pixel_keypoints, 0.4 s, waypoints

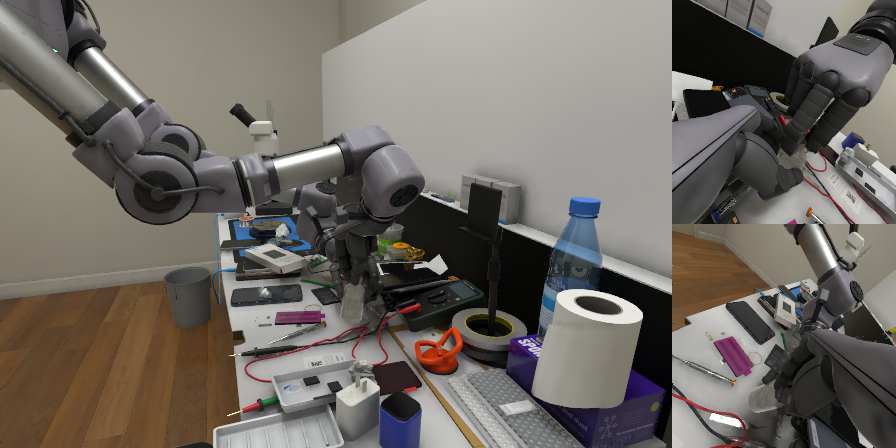R 27 97 714, 0 96 28, -42 -26 87, 1, tips 12 37 122, 20 42 118, 5 64 127, -12 43 56, -28 40 50. L 33 131 736, -10 72 -69, -99 -2 13, 31, tips 22 -25 124, 23 -72 125, 5 -69 125, -12 -43 56, -28 -40 50. Base. Camera 378, -1 -96 -28

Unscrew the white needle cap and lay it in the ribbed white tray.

R516484501518583496512575503t502497500i501507503m500498499r500500500l500499501 L518536497503608496522610498t500454477i498529490m500523490r500500500l500501501 B500500500
